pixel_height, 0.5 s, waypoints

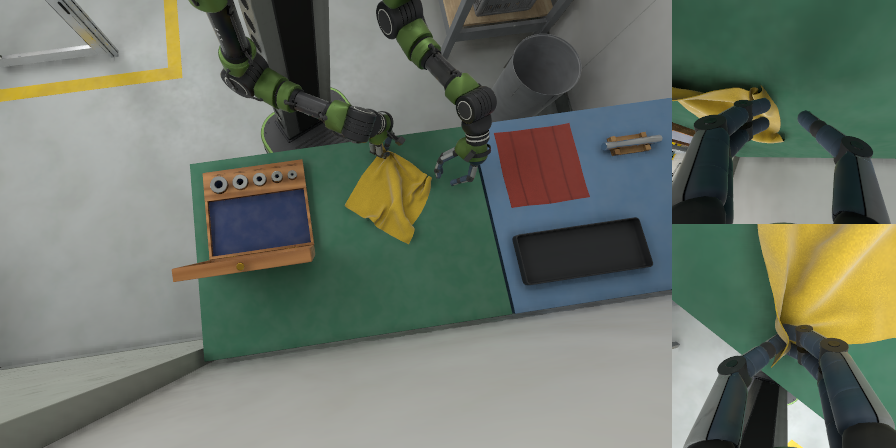R 153 1083 452, 24 96 -17, -58 0 -81, 0, tips 0 -4 145, 12 4 147, -12 5 147. L 335 1057 358, -35 86 -38, 83 9 -56, 30, tips 0 24 146, 12 -23 147, -12 -23 146. Base. Camera 1111, 0 98 20, 100 0 0

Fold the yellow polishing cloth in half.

Rt500531480i500476486m500474485 L444179055507503489490t500493499i500505499m500505499 B500500500
